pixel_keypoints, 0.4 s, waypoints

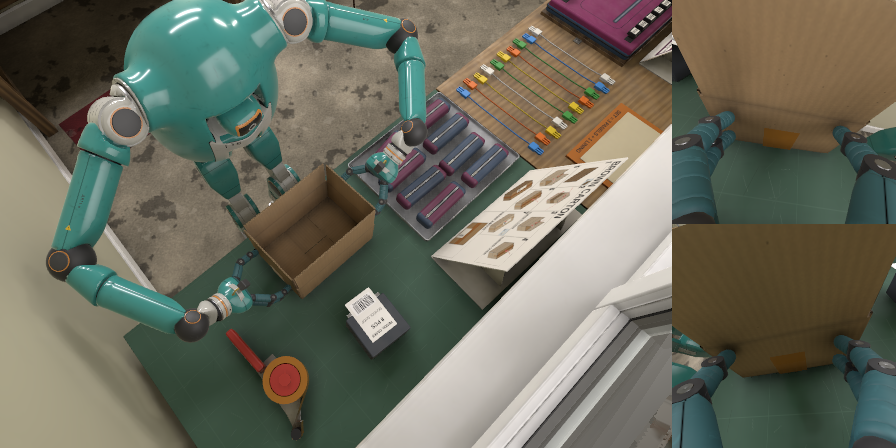R -172 125 1046, 60 -41 69, 66 74 -14, 109, tips 0 -63 146, 12 62 147, -12 63 147. L 53 -67 1119, -63 73 26, -73 -67 14, 109, tips 0 64 146, 12 -62 147, -12 -63 147. Base. Camera 1096, -2 -38 -93

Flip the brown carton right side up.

R400607514422545511448595515t500505501i500496501m500500500 L545417512501446509531487513t500496501i500503501m500500500 B500500500
